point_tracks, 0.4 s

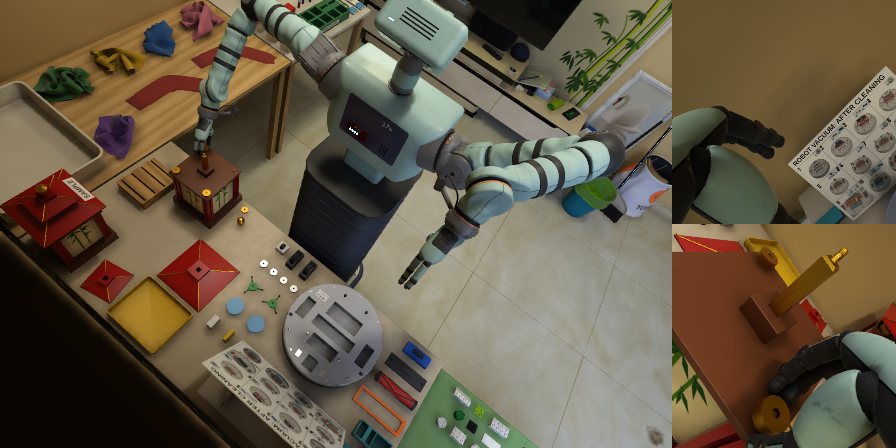R -451 -261 1362, -22 49 84, -35 77 -54, 33, tips 12 16 104, 20 62 105, 6 62 105. L 162 82 797, -22 49 84, 59 -62 52, 81, tips 13 10 103, 18 -89 104, 3 -90 105. Base. Camera 1320, 22 -48 -85
0: (201.6, 122.6, 1.261)
1: (207.9, 142.1, 1.376)
2: (199.8, 152.3, 1.348)
3: (0.012, 0.016, 0.104)
4: (0.020, 0.062, 0.105)
5: (0.006, 0.062, 0.105)
10: (442.6, 236.6, 0.696)
11: (427.2, 247.5, 0.823)
12: (403.1, 281.4, 0.771)
13: (0.013, 0.010, 0.103)
14: (0.018, -0.089, 0.104)
15: (0.003, -0.090, 0.105)
base: (0.000, 0.000, 0.000)

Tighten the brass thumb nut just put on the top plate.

0: (201.5, 122.1, 1.260)
1: (206.2, 141.0, 1.375)
2: (201.2, 152.3, 1.347)
10: (443.4, 236.3, 0.696)
11: (427.9, 247.2, 0.823)
12: (403.9, 281.1, 0.771)
